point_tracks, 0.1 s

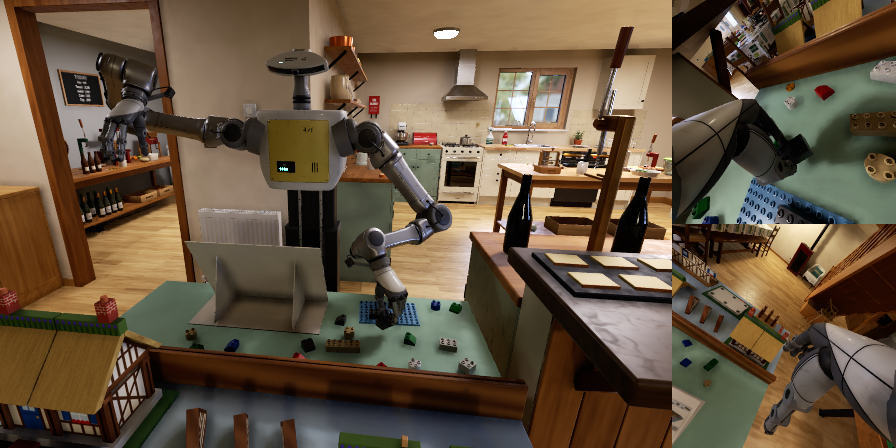R -555 -192 945, 0 95 31, -13 30 -94, 104, tips 9 -10 133, 25 112 135, 7 113 135, -11 113 131. L 156 280 1025, 0 95 30, -57 -25 78, 13, tips 15 -29 134, 16 -69 135, 7 -47 72, -11 -44 63. Base. Camera 637, 0 -95 -30
0: (124.1, 106.6, 0.908)
1: (146.8, 150.5, 1.003)
2: (115.7, 155.6, 0.886)
3: (0.009, -0.010, 0.133)
4: (0.025, 0.112, 0.135)
5: (0.007, 0.113, 0.135)
6: (-0.011, 0.113, 0.131)
10: (389.1, 280.8, 0.989)
11: (383.5, 314.6, 1.038)
12: (391.3, 319.8, 1.012)
13: (0.015, -0.029, 0.134)
14: (0.016, -0.069, 0.135)
15: (0.007, -0.047, 0.072)
16: (-0.011, -0.044, 0.063)
base: (0.000, 0.000, 0.000)

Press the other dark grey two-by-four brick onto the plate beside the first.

0: (124.5, 106.4, 0.908)
1: (147.1, 150.3, 1.003)
2: (116.1, 155.3, 0.886)
10: (395.4, 271.6, 1.017)
11: (391.8, 305.7, 1.063)
12: (394.5, 309.1, 1.044)
13: (0.020, -0.071, 0.115)
14: (0.025, -0.027, 0.113)
15: (0.007, -0.047, 0.069)
16: (-0.011, -0.045, 0.060)
